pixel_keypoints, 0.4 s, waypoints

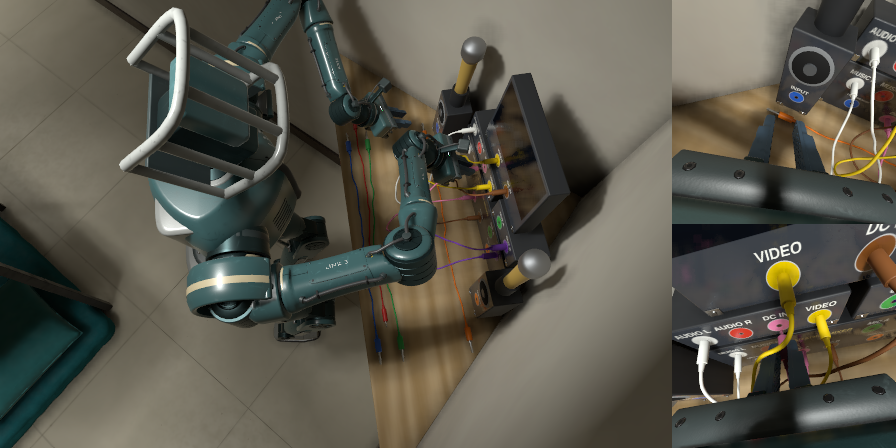R 324 -137 1123, 78 14 61, 12 92 -36, 10. L 181 -282 1231, 77 -4 64, 34 87 -35, 24. Base. Camera 1981, -5 -35 -94

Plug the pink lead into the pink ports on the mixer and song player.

R603397499634408498635419501 B500500500
